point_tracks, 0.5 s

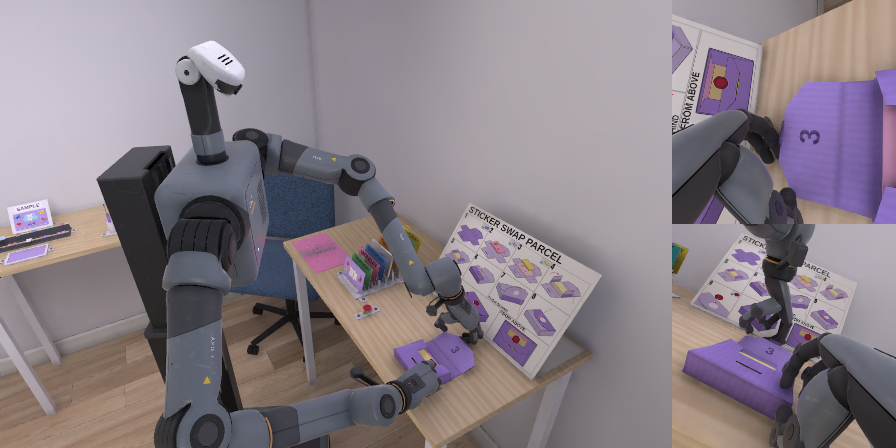R 206 383 977, 29 50 81, 79 -60 9, 7, tips 17 30 107, 26 64 108, 6 44 71, -13 41 63. L 316 300 1111, -19 65 73, -91 -40 13, 36, tips 17 -22 108, 26 -70 109, 6 -81 113, -13 -40 67. Base. Camera 852, -5 -86 -50
0: (414.2, 372.2, 0.880)
1: (416.5, 386.2, 0.976)
2: (425.2, 379.0, 0.979)
3: (0.017, 0.030, 0.107)
4: (0.026, 0.064, 0.108)
5: (0.006, 0.044, 0.071)
6: (-0.013, 0.041, 0.063)
10: (469.7, 311.2, 1.023)
11: (441.1, 328.5, 1.114)
12: (460.6, 337.5, 1.107)
13: (0.017, -0.022, 0.108)
14: (0.026, -0.070, 0.109)
15: (0.006, -0.081, 0.113)
16: (-0.013, -0.040, 0.067)
base: (0.000, 0.000, 0.000)

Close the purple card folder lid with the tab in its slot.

0: (414.2, 373.9, 0.883)
1: (417.4, 387.1, 0.979)
2: (423.8, 381.8, 0.981)
3: (0.017, 0.035, 0.106)
4: (0.024, 0.060, 0.108)
5: (0.006, 0.044, 0.072)
6: (-0.013, 0.041, 0.064)
10: (459.2, 301.1, 0.997)
11: (432.9, 321.2, 1.089)
12: (456.3, 330.2, 1.078)
14: (0.026, -0.069, 0.109)
15: (0.006, -0.096, 0.117)
